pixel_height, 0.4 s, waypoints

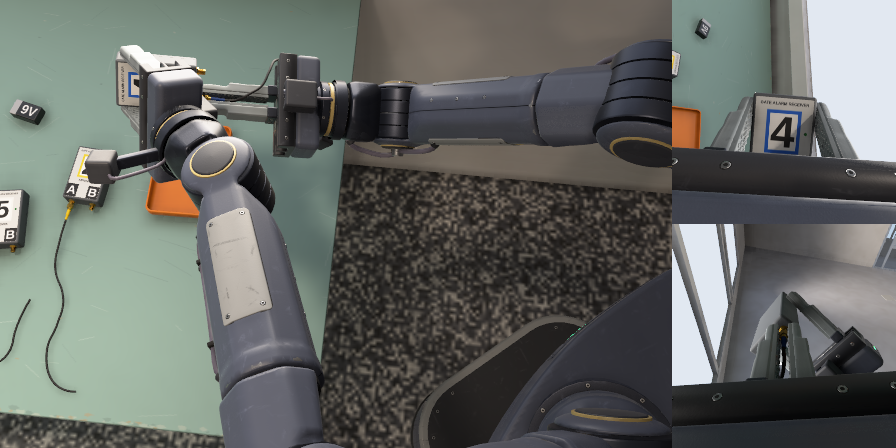R -144 697 407, -97 -23 -3, -1 17 -99, 7. L -224 660 407, -57 40 72, 16 -81 57, 54. Camera 975, 0 94 34, 100 0 0

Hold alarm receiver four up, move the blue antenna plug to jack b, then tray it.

R214099278500500500493 L132081316500500500490
